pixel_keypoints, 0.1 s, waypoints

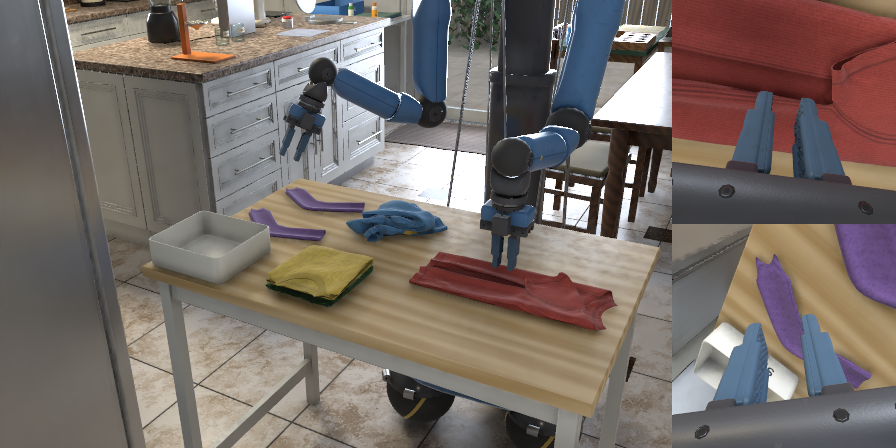R -119 -183 1808, -39 91 18, 89 32 32, 29. L 342 76 1412, 4 91 41, 85 18 -49, 20. Base. Camera 1505, -3 -91 -41

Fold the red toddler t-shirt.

R472329500445389500462398500 L643468521651552519630545521 B501500500
